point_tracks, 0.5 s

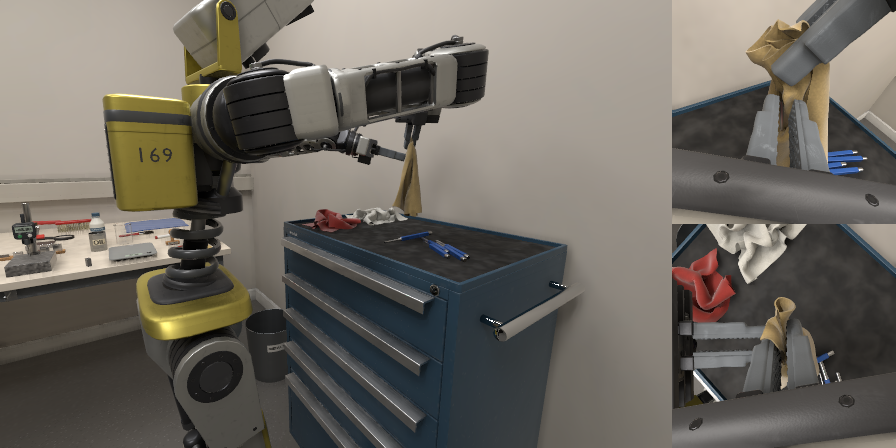R 205 -222 884, -3 72 69, 100 0 4, 7. L 181 -188 890, 96 28 -7, -13 20 -97, 11. Base. Camera 614, 0 -98 -20
0: (417.8, 100.3, 0.801)
1: (404.0, 143.0, 0.883)
2: (413.6, 143.2, 0.885)
10: (358.4, 144.5, 0.899)
11: (400.1, 155.7, 0.876)
12: (399.4, 155.8, 0.905)
base: (0.000, 0.000, 0.000)

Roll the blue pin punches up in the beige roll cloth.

0: (417.7, 100.1, 0.801)
1: (404.4, 142.9, 0.883)
2: (413.1, 143.0, 0.884)
10: (358.2, 145.6, 0.900)
11: (400.2, 155.8, 0.876)
12: (399.5, 155.9, 0.905)
